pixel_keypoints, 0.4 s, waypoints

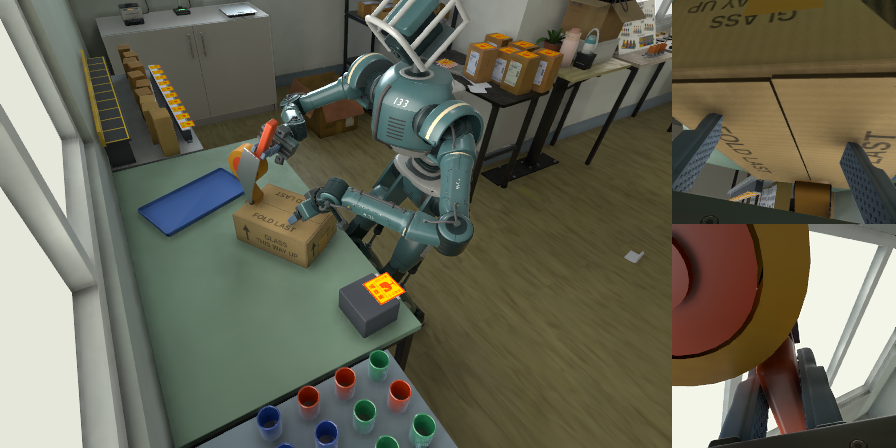R -208 -201 1092, -40 47 -78, 79 61 -4, 22. L -90 -29 1179, -42 24 87, -77 41 -49, 91. Base. Camera 880, 1 -75 -66

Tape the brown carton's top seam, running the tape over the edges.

R450375497425391497431398497 L483469504453499503484475505 B500500500
